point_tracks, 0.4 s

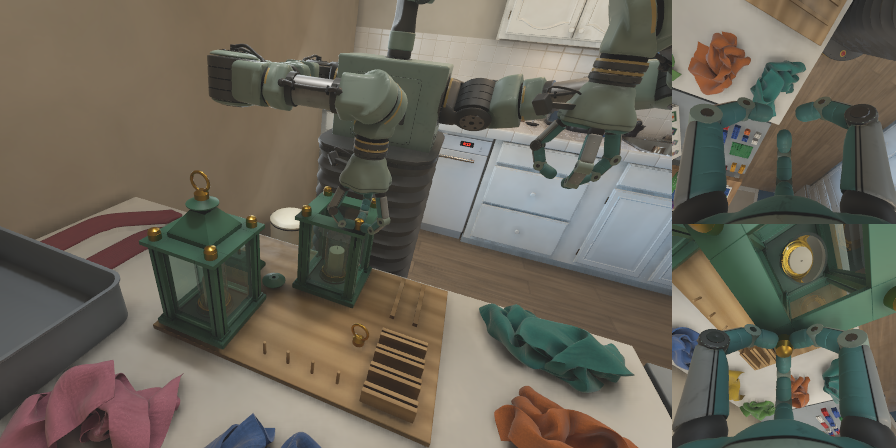R 45 7 640, -9 86 50, 97 -3 23, 15, tips 0 -16 132, 14 8 132, -14 7 132. L 368 -67 524, -9 86 50, -57 -46 68, 29, tips 0 23 133, 19 -11 133, -20 -11 133. Base. Camera 530, 9 -86 -50
0: (366.1, 169.4, 0.580)
1: (349.0, 227.0, 0.636)
2: (366.0, 226.5, 0.644)
3: (0.000, -0.016, 0.132)
4: (0.014, 0.008, 0.132)
5: (-0.014, 0.007, 0.132)
10: (599.8, 104.4, 0.464)
11: (547.2, 176.3, 0.541)
12: (579.0, 187.6, 0.508)
13: (0.000, 0.023, 0.133)
14: (0.019, -0.011, 0.133)
15: (-0.020, -0.011, 0.133)
base: (0.000, 0.000, 0.000)

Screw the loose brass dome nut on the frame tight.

0: (366.6, 169.1, 0.580)
1: (353.7, 224.6, 0.645)
2: (362.1, 228.5, 0.635)
3: (0.000, -0.011, 0.129)
4: (0.007, 0.004, 0.128)
5: (-0.007, 0.003, 0.128)
10: (599.8, 104.4, 0.465)
11: (547.3, 176.3, 0.541)
12: (578.9, 187.6, 0.508)
